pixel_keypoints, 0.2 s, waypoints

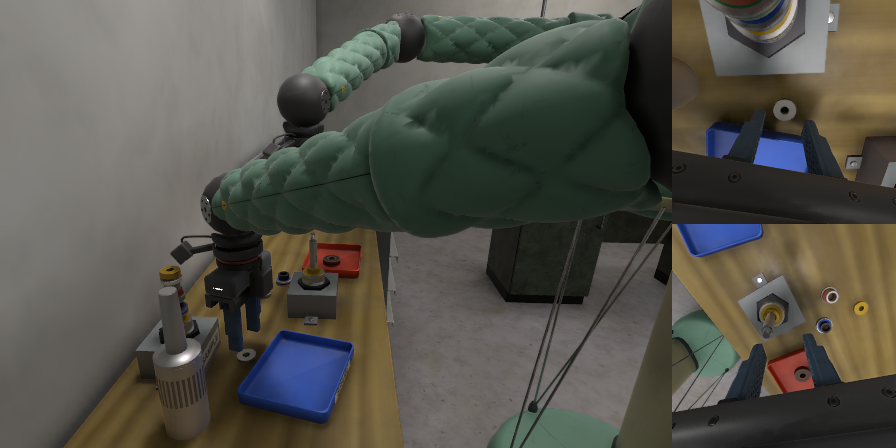R -55 -10 727, -1 94 34, -95 -11 29, 42. L -141 169 608, -1 94 34, 31 -32 90, 42. Camera 414, 1 -94 -34

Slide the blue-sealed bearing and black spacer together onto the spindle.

R454404562472497559440492559 L401556501418644500397678500
